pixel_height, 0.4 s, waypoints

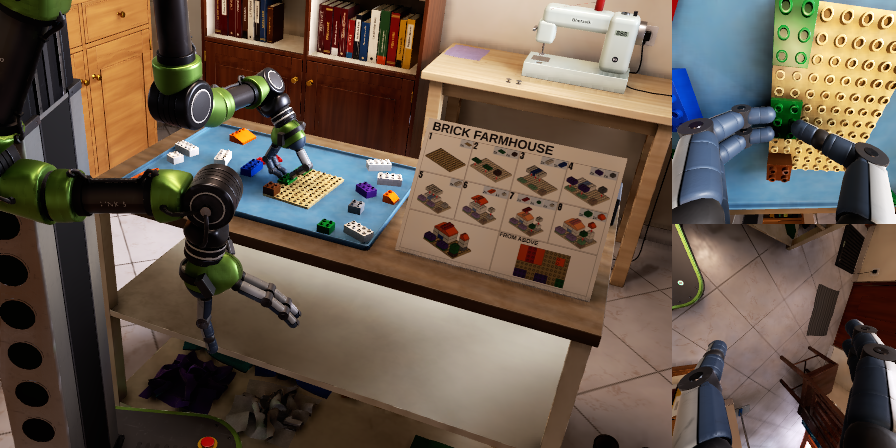R -85 695 888, 52 86 -5, 85 -52 -7, 126, tips 0 -75 146, 12 74 147, -12 74 147. L -69 792 1643, 1 100 0, 89 -1 -47, 15, tips 0 16 129, 12 -17 131, -12 -17 131. Base. Camera 817, 3 49 87, 100 -7 0

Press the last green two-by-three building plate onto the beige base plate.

R250329122i500500500m500500500 L286177023500500500485t500494497i500506497m500505498 B500500500
